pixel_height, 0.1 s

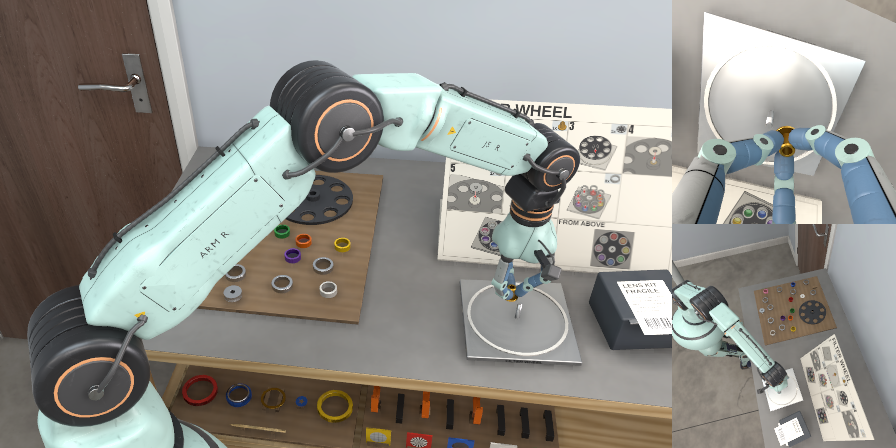R 272 747 751, -1 100 0, -94 -1 34, 8, tips 0 -9 146, 12 7 146, -11 6 145. Base. Camera 829, -1 63 78, 100 2 0

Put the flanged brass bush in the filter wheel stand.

R520288082500500499492t500514492i481489488m518490488 B500500500
